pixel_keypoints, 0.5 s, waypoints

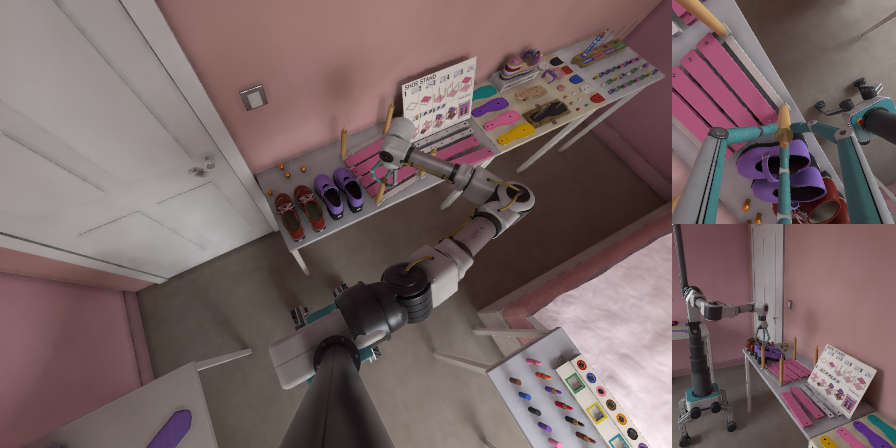R 201 -180 1104, 0 36 93, -57 77 -30, 21, tips 0 -17 198, 15 8 199, -15 9 199. Base. Camera 1171, 0 -36 -93

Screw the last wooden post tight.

R552410499550435493543434506t500512496i484492494m515490494 B500500500
